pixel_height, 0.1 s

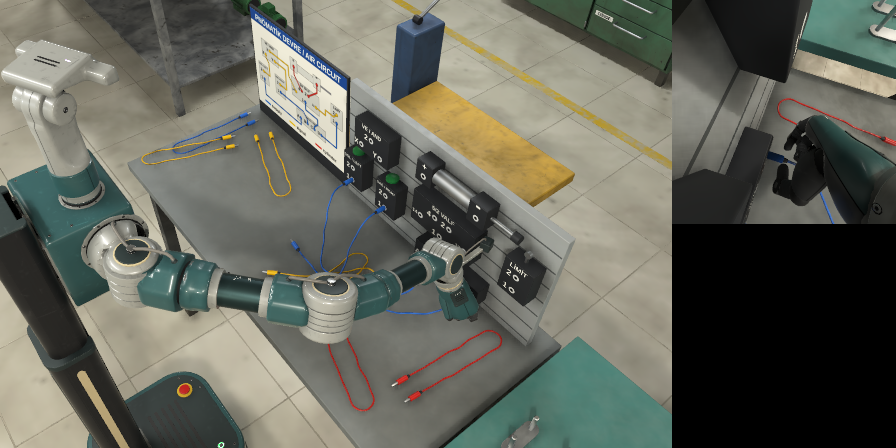R 291 1216 862, 5 81 58, 47 50 -73, 11, tips 15 28 106, 17 65 108, 7 44 67, -10 42 59, -21 39 53. Base. Camera 1277, 0 74 67, 100 0 0

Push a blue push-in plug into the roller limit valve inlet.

R453303076499502500500t502500500i500500500m499500506r500499504l500499502
